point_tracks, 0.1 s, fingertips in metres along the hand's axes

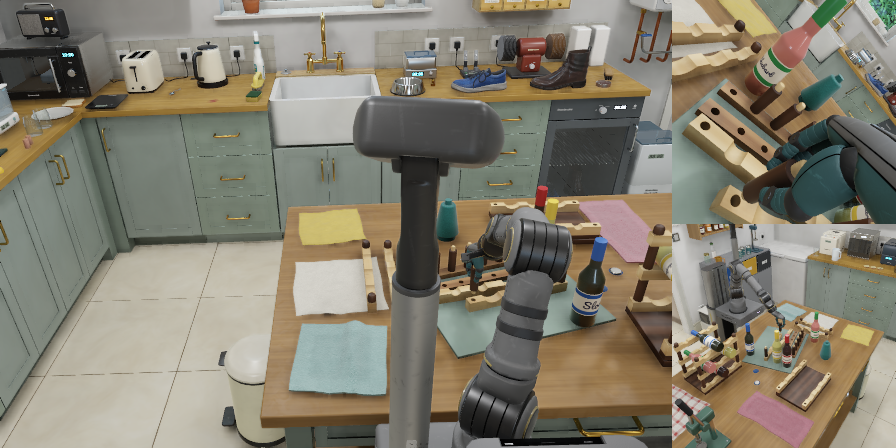R 337 124 1331, 4 86 52, -10 -51 85, 14, tips 13 25 104, 20 51 106, 5 52 105. Base. Camera 908, -4 -86 -51
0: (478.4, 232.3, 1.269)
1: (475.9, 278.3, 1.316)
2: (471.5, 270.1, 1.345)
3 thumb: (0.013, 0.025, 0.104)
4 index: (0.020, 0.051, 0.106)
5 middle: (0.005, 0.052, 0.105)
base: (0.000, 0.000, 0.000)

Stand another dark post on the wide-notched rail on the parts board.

0: (479.2, 237.6, 1.273)
1: (475.9, 281.8, 1.325)
2: (473.2, 276.8, 1.343)
3 thumb: (0.014, 0.037, 0.101)
4 index: (0.019, 0.045, 0.104)
5 middle: (0.005, 0.046, 0.103)
